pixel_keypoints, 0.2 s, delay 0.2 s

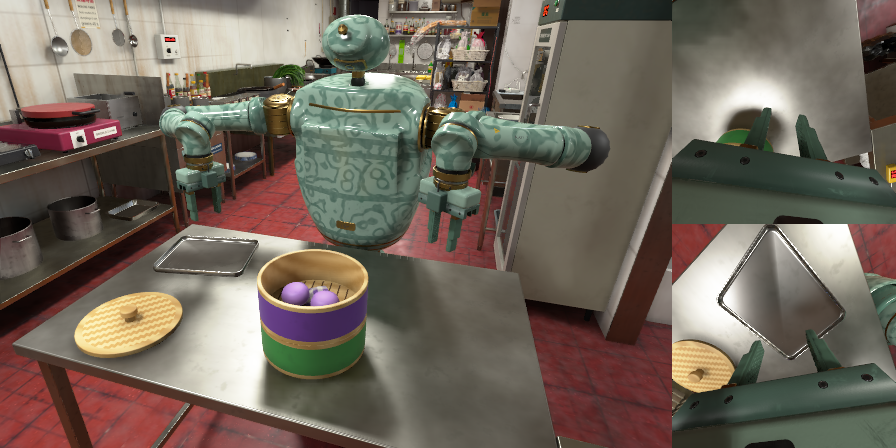R -338 -32 1041, -1 91 42, 62 -32 71, 60. L 215 34 812, -1 90 43, 61 35 -71, 36. Base. Camera 554, 1 -91 -42

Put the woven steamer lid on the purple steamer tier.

R364414500 L612440500 B506502615
